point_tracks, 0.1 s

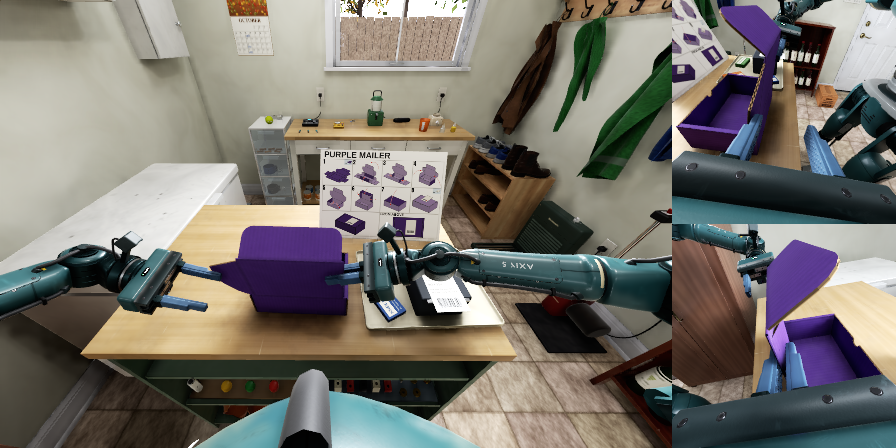R -8 110 467, -94 20 28, 7 -70 71, 7. L -255 132 446, 94 28 20, -5 70 -71, 55. Base. Camera 541, 0 -78 -62
0: (388.9, 267.4, 0.433)
1: (330.4, 281.2, 0.457)
2: (331.5, 270.1, 0.476)
10: (139.8, 275.7, 0.422)
11: (197.8, 307.8, 0.419)
12: (215.2, 273.4, 0.472)
base: (0.000, 0.000, 0.000)

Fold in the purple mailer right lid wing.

0: (388.7, 267.5, 0.434)
1: (330.7, 280.2, 0.461)
2: (331.4, 271.8, 0.476)
10: (154.7, 262.1, 0.444)
11: (209.8, 292.5, 0.441)
12: (225.1, 261.3, 0.495)
